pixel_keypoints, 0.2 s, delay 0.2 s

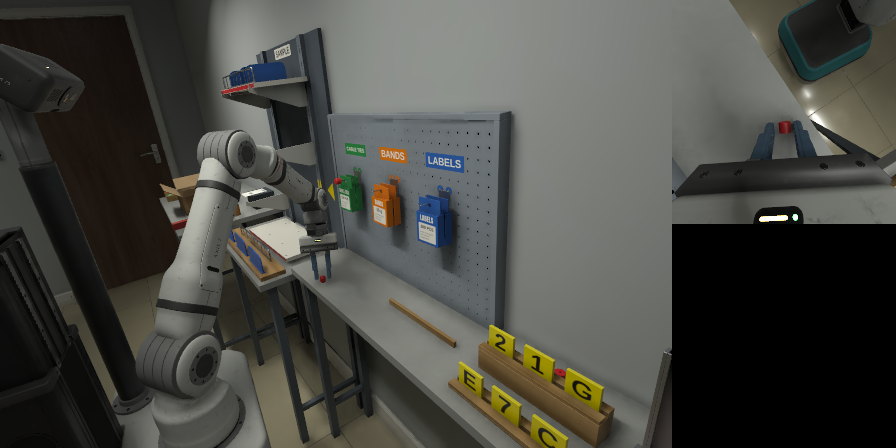R -40 152 1099, 12 99 6, -99 12 4, 27. Base. Camera 543, -13 -93 -35

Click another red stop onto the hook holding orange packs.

R480527438493573497477574497 B500500500
